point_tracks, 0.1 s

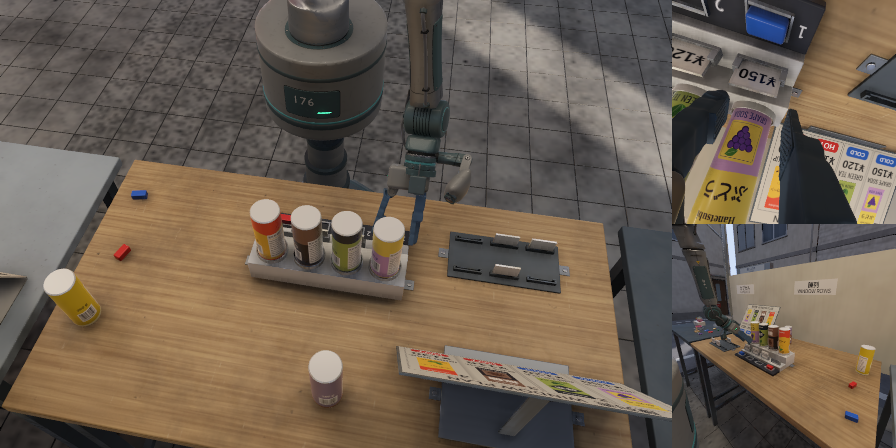R 152 29 1117, -12 97 21, 98 14 -12, 59. Base. Camera 1017, -1 -58 -81
0: (416.3, 180.2, 1.091)
1: (389.0, 234.3, 1.122)
2: (426.7, 239.8, 1.112)
base: (0.000, 0.000, 0.000)

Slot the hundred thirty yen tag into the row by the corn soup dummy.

0: (438.7, 178.8, 1.091)
1: (410.7, 232.9, 1.121)
2: (448.7, 238.4, 1.112)
